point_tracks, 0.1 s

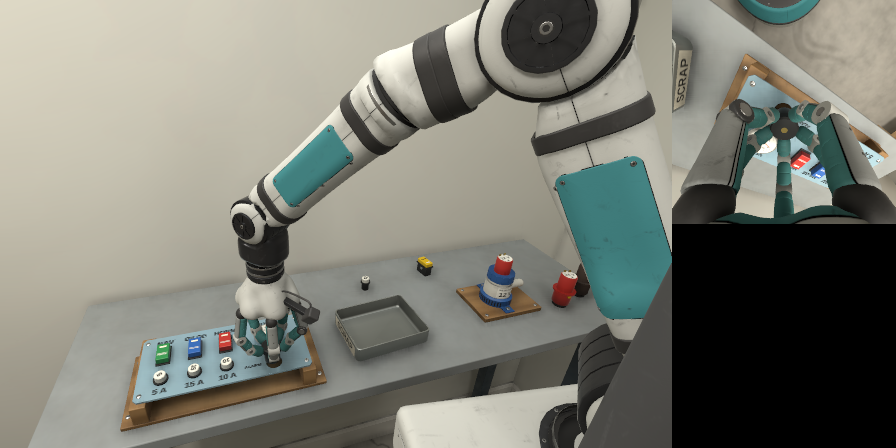R -115 213 666, -2 89 45, -100 -4 4, 29, tips 0 -22 145, 22 -7 146, 14 19 146, -13 18 146, -21 -7 146. Base. Camera 590, 2 -89 -46
0: (266.1, 287.7, 0.612)
1: (284.3, 343.3, 0.665)
2: (256.8, 341.8, 0.667)
3: (0.000, -0.022, 0.145)
4: (0.022, -0.007, 0.146)
5: (0.014, 0.019, 0.146)
6: (-0.013, 0.018, 0.146)
7: (-0.021, -0.007, 0.146)
base: (0.000, 0.000, 0.000)

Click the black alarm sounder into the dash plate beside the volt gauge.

0: (266.6, 288.2, 0.612)
1: (280.4, 343.4, 0.666)
2: (261.0, 342.3, 0.668)
3: (0.000, -0.003, 0.134)
4: (-0.007, 0.002, 0.128)
5: (-0.004, -0.004, 0.128)
6: (0.004, -0.005, 0.128)
7: (0.007, 0.002, 0.127)
